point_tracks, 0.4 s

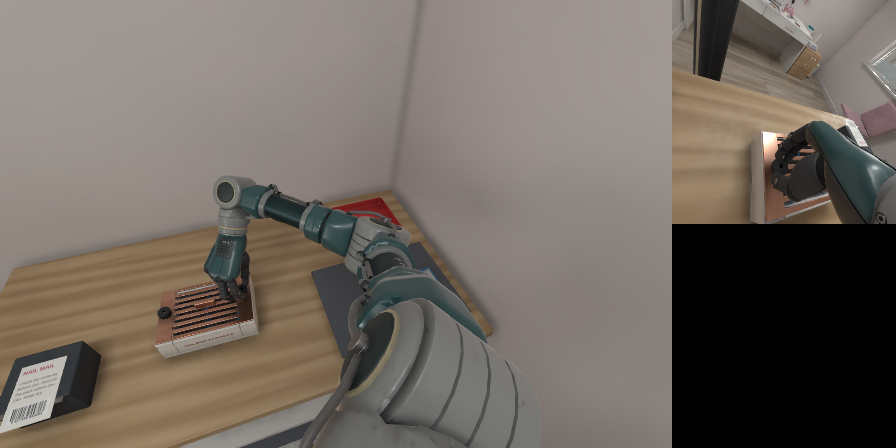R -217 147 711, 1 72 69, -25 67 -70, 18, tips 15 29 124, 24 62 126, 6 63 125, -10 43 56, -22 42 51. Base. Head -64 44. Camera 694, 0 -72 -69
0: (226.8, 253.0, 0.628)
1: (244.0, 280.5, 0.724)
2: (236.3, 294.2, 0.698)
3: (0.015, 0.029, 0.124)
4: (0.024, 0.062, 0.126)
5: (0.006, 0.063, 0.125)
6: (-0.010, 0.043, 0.056)
7: (-0.022, 0.042, 0.051)
base: (0.000, 0.000, 0.000)
head: (-1.125, 0.764)

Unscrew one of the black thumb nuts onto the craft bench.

0: (206.4, 233.5, 0.651)
1: (225.1, 265.8, 0.741)
2: (217.2, 272.2, 0.728)
3: (0.017, 0.043, 0.121)
4: (0.022, 0.053, 0.123)
5: (0.006, 0.058, 0.123)
6: (-0.011, 0.042, 0.056)
7: (-0.021, 0.042, 0.051)
base: (0.000, 0.000, -0.001)
